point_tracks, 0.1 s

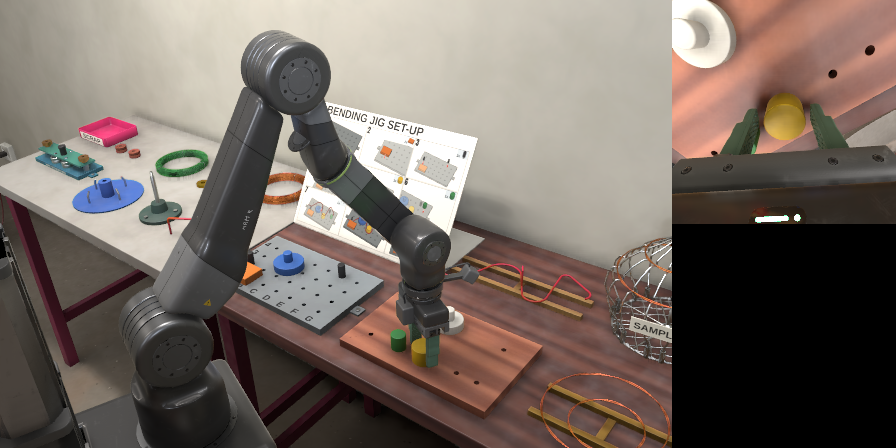R 159 225 1257, 8 86 50, 32 46 -83, 57. Base. Camera 881, -8 -86 -50
0: (421.8, 293.9, 1.196)
1: (413.9, 334.9, 1.289)
2: (432.2, 360.7, 1.225)
base: (0.000, 0.000, 0.000)

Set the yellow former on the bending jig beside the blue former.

0: (421.2, 296.3, 1.198)
1: (413.4, 337.0, 1.291)
2: (431.6, 362.9, 1.227)
